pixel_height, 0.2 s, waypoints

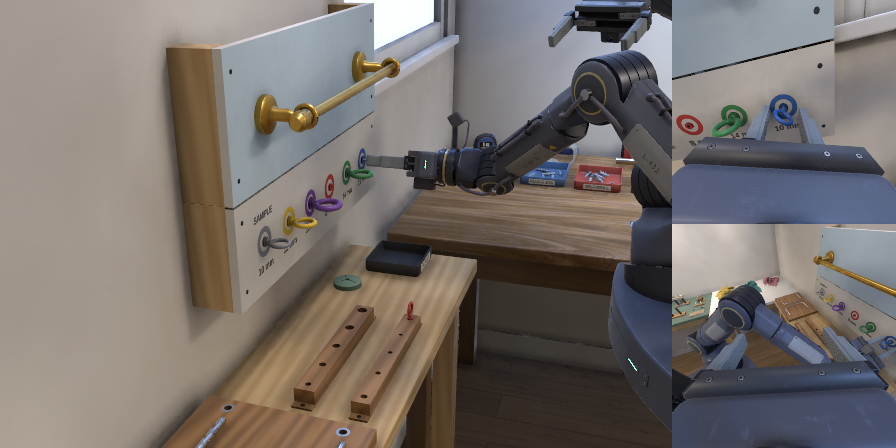R 405 180 1260, -60 35 -72, -76 2 64, 110. L 66 408 1376, -94 0 35, 34 30 89, 40. Camera 638, -1 36 93, 100 3 0

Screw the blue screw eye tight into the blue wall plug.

R588039458500500500500 L376160229553500480460
